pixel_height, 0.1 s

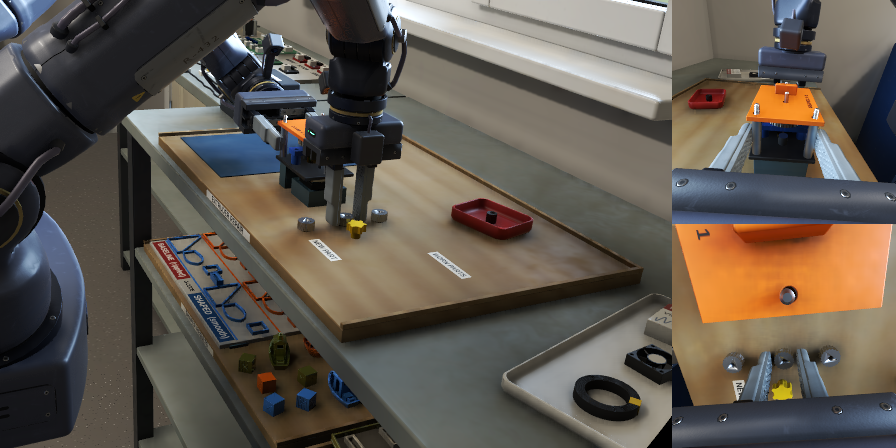R 43 373 928, 0 100 0, 89 0 46, 27. L -22 325 1070, 45 13 -88, -89 0 -46, 65. Camera 405, 3 39 92, 100 -8 0

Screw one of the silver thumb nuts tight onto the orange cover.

R346211033500500500473 L300139079500500500490
